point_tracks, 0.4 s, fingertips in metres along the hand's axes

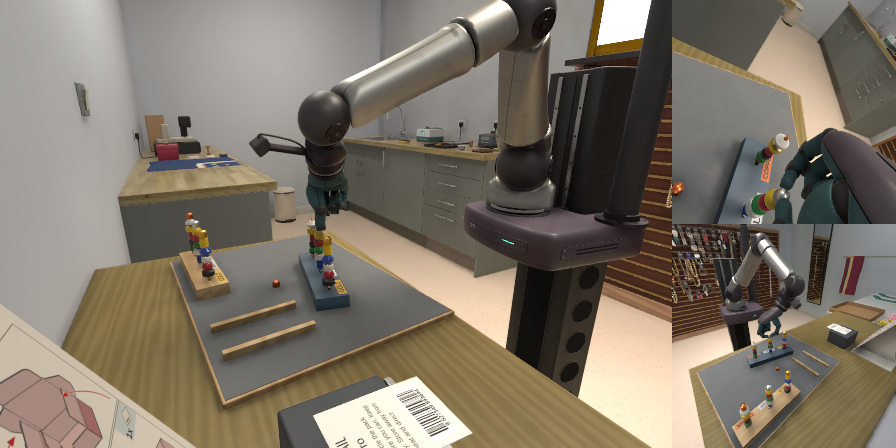R -31 11 689, 2 95 30, -2 -30 95, 2, tips 15 34 107, 19 57 109, 7 45 63, -10 43 56, -22 42 51. Base. Camera 334, -2 -96 -30
0: (317.0, 166.5, 0.653)
1: (318.9, 230.8, 0.678)
2: (319.2, 227.2, 0.700)
3 thumb: (0.015, 0.034, 0.107)
4 index: (0.019, 0.057, 0.109)
5 middle: (0.007, 0.045, 0.063)
6 ring: (-0.010, 0.043, 0.056)
7 little: (-0.022, 0.042, 0.051)
base: (0.000, 0.000, 0.000)

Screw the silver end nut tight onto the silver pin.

0: (317.0, 166.3, 0.653)
1: (318.8, 231.0, 0.676)
2: (319.2, 226.8, 0.701)
3 thumb: (0.015, 0.030, 0.107)
4 index: (0.019, 0.060, 0.109)
7 little: (-0.021, 0.041, 0.051)
